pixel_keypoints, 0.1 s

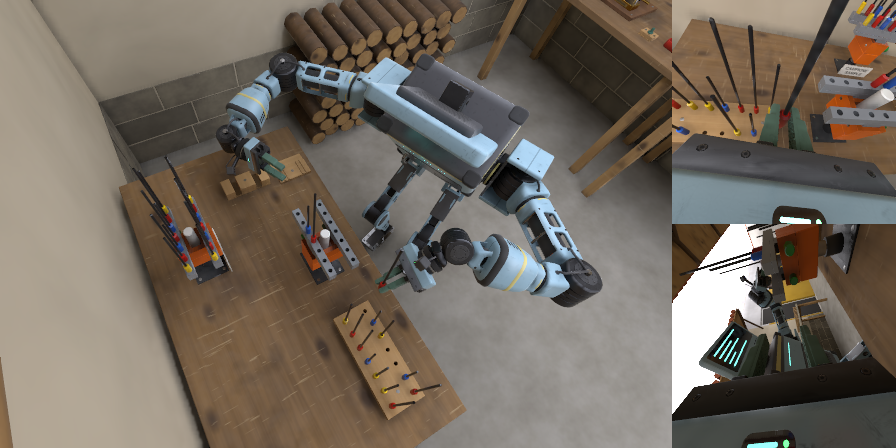R -169 -159 1135, 82 53 -22, -6 46 88, 44. L 118 156 943, -81 49 32, -35 -84 42, 14. Base. Camera 1876, 7 -46 -88

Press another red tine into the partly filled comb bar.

R414392499443412499445430499 L575529493532557491536567497 B500500500
